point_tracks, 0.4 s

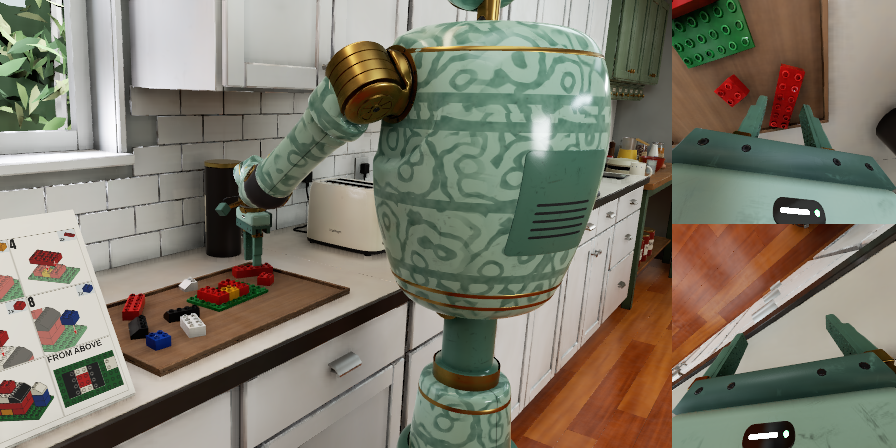R 352 34 1666, -4 97 22, -86 8 -50, 110. L -206 84 1474, -3 97 22, -48 -21 85, 46. Base. Camera 1374, 4 -97 -22
0: (464.3, 192.9, 1.640)
1: (478.1, 233.2, 1.698)
2: (442.8, 237.4, 1.634)
10: (251.8, 209.5, 1.447)
11: (247.0, 253.6, 1.502)
12: (256.8, 260.5, 1.446)
base: (0.000, 0.000, 0.000)

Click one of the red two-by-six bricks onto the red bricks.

0: (464.3, 193.0, 1.640)
1: (478.1, 233.2, 1.698)
2: (442.8, 237.4, 1.634)
10: (252.0, 218.8, 1.452)
11: (247.2, 262.3, 1.507)
12: (256.9, 269.7, 1.451)
